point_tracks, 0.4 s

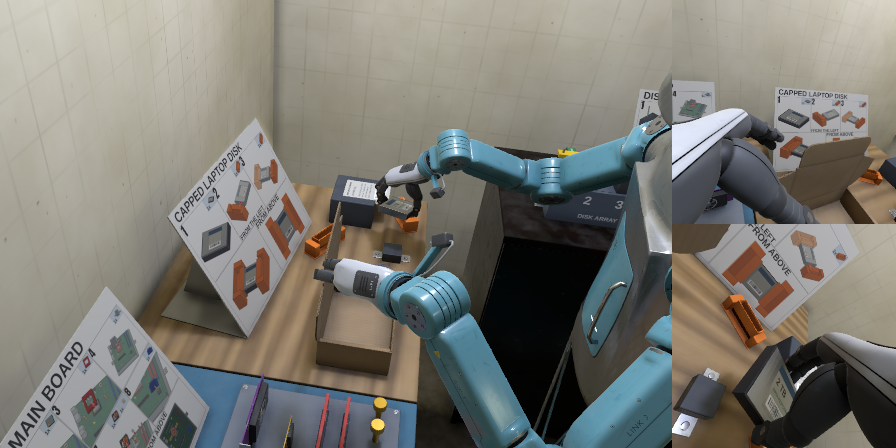R 148 -42 1457, 2 69 72, -89 -32 32, 64, tips 16 7 125, 21 85 125, 4 86 126. L 42 80 986, 9 6 99, 98 17 -10, 96, tips 15 12 123, 21 -106 124, 4 -106 125. Base. Camera 939, 7 -80 -59
0: (401.2, 166.4, 1.370)
1: (414.7, 210.8, 1.443)
2: (381.7, 199.8, 1.470)
3: (0.016, 0.007, 0.125)
4: (0.021, 0.085, 0.125)
5: (0.004, 0.086, 0.126)
10: (357.0, 275.3, 0.867)
11: (397.5, 280.0, 0.981)
12: (325.5, 267.0, 0.992)
13: (0.015, 0.012, 0.123)
14: (0.021, -0.106, 0.124)
15: (0.004, -0.106, 0.125)
base: (0.000, 0.000, 0.000)

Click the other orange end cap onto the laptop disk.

0: (406.8, 151.8, 1.415)
1: (411.4, 201.4, 1.470)
2: (387.7, 189.9, 1.502)
3: (0.018, 0.047, 0.117)
4: (0.020, 0.059, 0.121)
5: (0.004, 0.071, 0.123)
10: (357.0, 275.4, 0.867)
11: (397.5, 280.1, 0.981)
12: (325.5, 267.1, 0.992)
